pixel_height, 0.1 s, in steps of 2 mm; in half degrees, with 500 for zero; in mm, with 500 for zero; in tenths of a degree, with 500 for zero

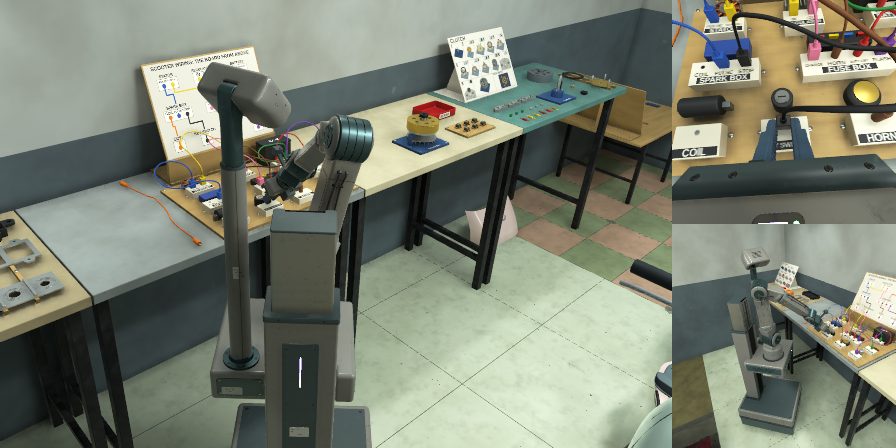R -161 899 1686, -43 75 51, 75 -2 66, 17. Base. Camera 1808, 2 50 86, 100 -4 0

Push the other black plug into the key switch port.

R269200449499500499483 B500500500
